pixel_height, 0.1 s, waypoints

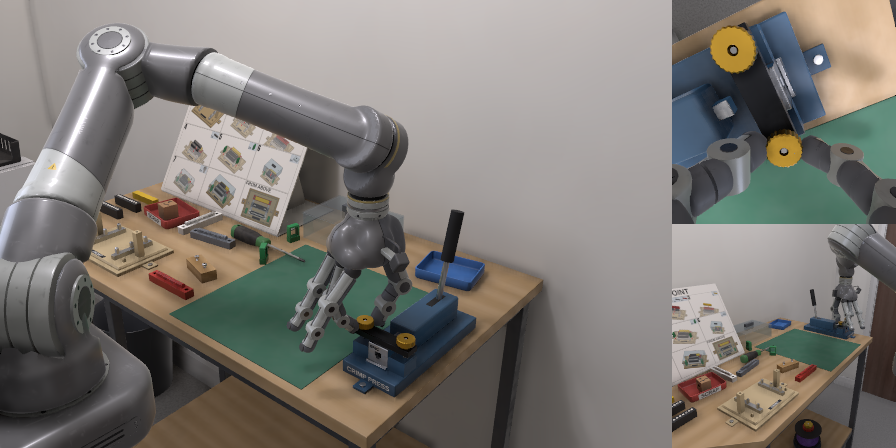R 46 554 856, 0 100 0, -92 0 -40, 21, tips 0 -23 175, 30 105 171, 0 21 178, -30 103 173. Camera 637, 0 42 91, 100 0 0

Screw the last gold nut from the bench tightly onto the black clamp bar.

R364315084500499500503t500498500i500504498m500503500r500503499
